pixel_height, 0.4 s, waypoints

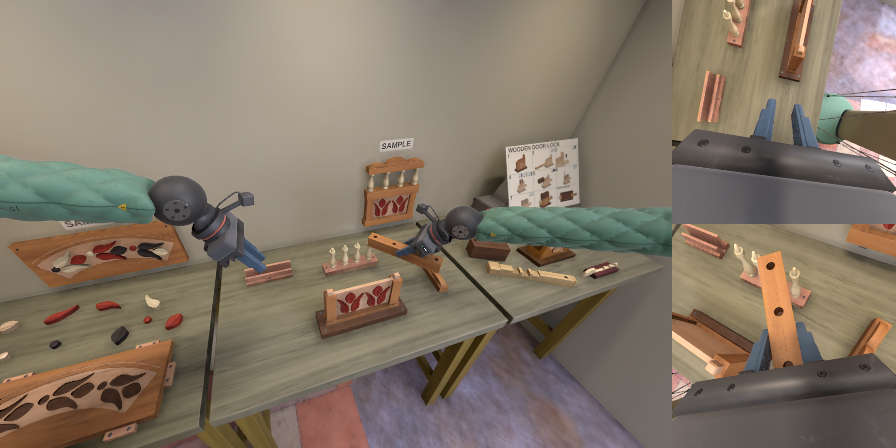R 213 524 584, -54 76 36, 55 -1 84, 34. L -176 399 401, 48 86 15, 29 0 -96, 23. Camera 683, 0 59 81, 100 0 0

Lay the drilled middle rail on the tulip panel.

R385253199499447500490 L257261285500500500499
